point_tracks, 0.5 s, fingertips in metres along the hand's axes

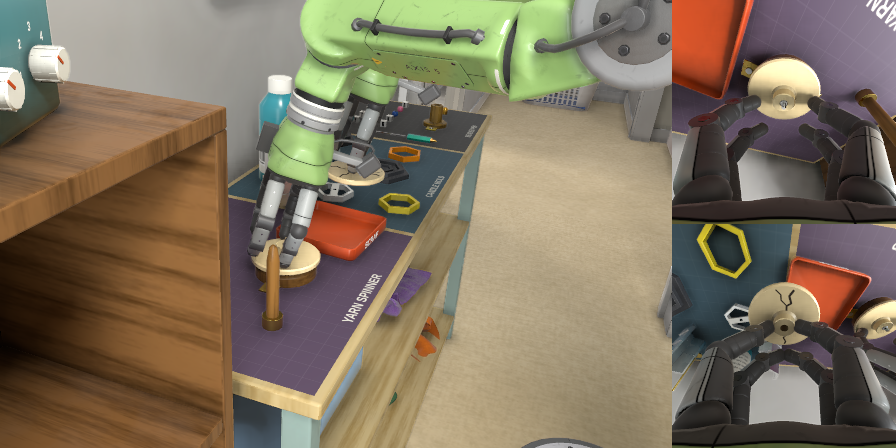R 12 -96 867, -31 83 46, -22 41 -88, 19, tips 18 -17 146, 18 18 146, -18 6 142, -18 -6 142. L -77 18 741, -33 86 39, 7 44 -90, 51, tips 19 33 146, 18 -33 146, -18 -27 146, -18 27 146. Camera 386, 5 -90 -43
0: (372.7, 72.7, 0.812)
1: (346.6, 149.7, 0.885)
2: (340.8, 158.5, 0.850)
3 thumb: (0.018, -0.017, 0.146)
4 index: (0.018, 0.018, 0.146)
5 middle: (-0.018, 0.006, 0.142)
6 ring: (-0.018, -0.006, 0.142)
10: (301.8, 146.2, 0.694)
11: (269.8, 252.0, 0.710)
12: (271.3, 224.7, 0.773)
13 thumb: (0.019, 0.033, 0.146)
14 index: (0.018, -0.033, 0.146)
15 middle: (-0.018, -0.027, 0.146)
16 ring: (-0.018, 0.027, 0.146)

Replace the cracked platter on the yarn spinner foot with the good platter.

0: (372.5, 72.6, 0.812)
1: (345.4, 151.2, 0.878)
2: (341.8, 156.7, 0.857)
3 thumb: (0.018, -0.001, 0.139)
4 index: (0.018, -0.006, 0.135)
5 middle: (-0.018, -0.005, 0.137)
6 ring: (-0.018, 0.005, 0.137)
10: (301.1, 125.7, 0.683)
11: (271.7, 230.1, 0.708)
12: (271.0, 212.5, 0.751)
13 thumb: (0.019, 0.028, 0.146)
14 index: (0.018, -0.029, 0.147)
15 middle: (-0.018, -0.028, 0.146)
